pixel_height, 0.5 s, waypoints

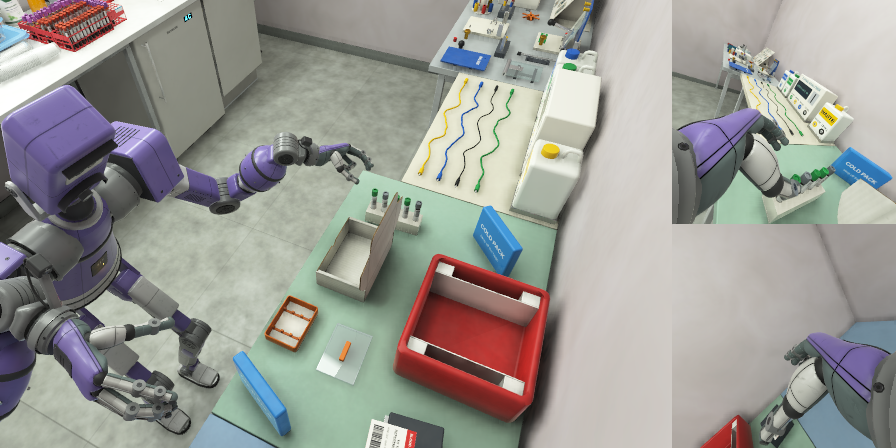R -227 568 250, 90 39 22, 27 -8 -96, 96, tips 15 -12 123, 21 106 124, 4 106 125, -13 107 122. L 73 842 919, 75 47 -47, -53 0 -85, 56, tips 15 -12 124, 24 -82 125, 6 -82 125, -10 -40 66. Base. Camera 993, 0 76 65, 100 0 0

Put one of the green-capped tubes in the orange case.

R165358425 L370180135500500500486t500493500i500508500m500508500r500500500 B500500500
